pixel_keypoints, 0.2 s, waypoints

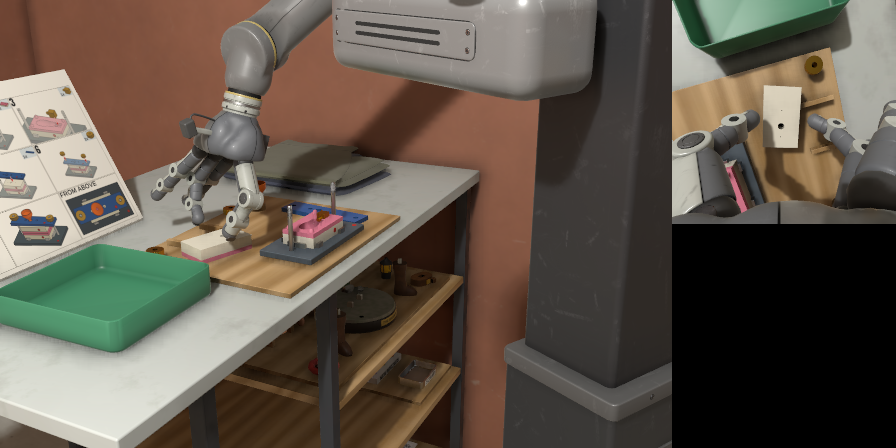R -192 -3 1260, -25 96 12, -68 -26 69, 64, tips 0 -44 169, 30 125 157, 0 42 172, -30 123 159. Base. Camera 470, -3 -94 -33

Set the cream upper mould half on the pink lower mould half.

R395392502394513501363492503t500500500i500500500m500499500r500503498 B500500500
